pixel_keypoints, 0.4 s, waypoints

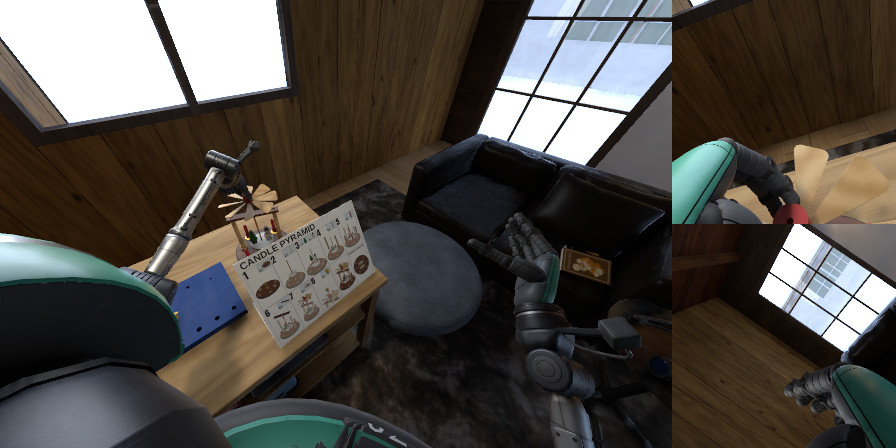R 304 15 420, -46 -71 53, 89 -38 26, 96, tips 15 -12 123, 21 106 124, 4 106 125, -13 107 122, -28 104 102. L -307 -101 760, 19 52 83, 75 47 -46, 22, tips 15 -27 124, 24 -65 125, 7 -64 125, -10 -43 56, -22 -42 51. Base. Head 22 43. Camera 736, 0 -73 -69

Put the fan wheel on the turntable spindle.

R723592500 L389418505412458509408453500t501483495i499509497m499508497r500501500l501500500 B500500500
